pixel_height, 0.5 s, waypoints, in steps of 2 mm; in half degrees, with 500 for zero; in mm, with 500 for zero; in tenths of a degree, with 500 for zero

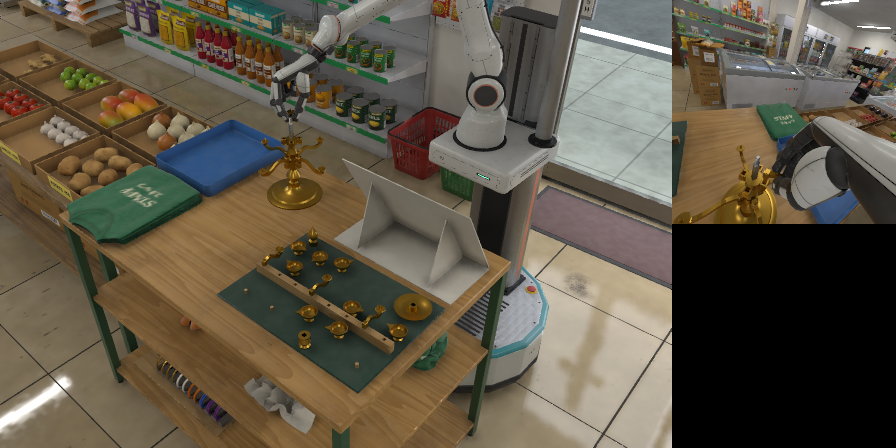R -152 961 1818, -2 94 -35, -100 -4 -5, 2, tips 22 55 176, 33 78 177, 8 78 177, -14 61 79, -31 60 73. Base. Camera 2041, -1 61 79, 100 1 0

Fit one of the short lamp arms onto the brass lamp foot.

R290116537499501500498t502524491i497489495m500490495r500500500l501500500 B500500500
